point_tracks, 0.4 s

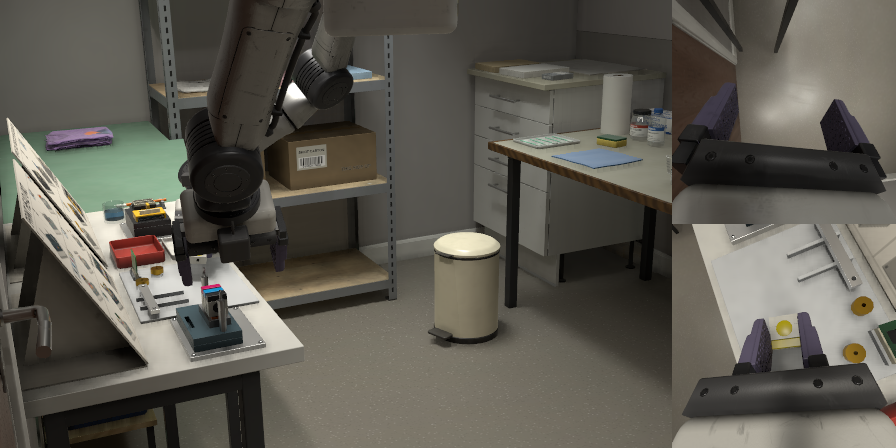R -270 47 1684, 6 81 -58, -99 -1 -12, 31. L -119 41 981, -5 63 77, 97 -15 18, 94. Base. Camera 601, -4 -95 -30
0: (199.2, 198.3, 1.754)
1: (210.5, 246.8, 1.687)
2: (184.2, 246.7, 1.681)
10: (225.5, 189.0, 0.889)
11: (279.7, 251.2, 0.992)
12: (180.6, 266.6, 0.971)
base: (0.000, 0.000, 0.000)

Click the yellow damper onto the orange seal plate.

0: (195.4, 173.6, 1.702)
1: (200.6, 226.3, 1.645)
2: (192.2, 223.0, 1.632)
10: (225.3, 188.8, 0.889)
11: (279.6, 251.1, 0.991)
12: (180.4, 266.5, 0.971)
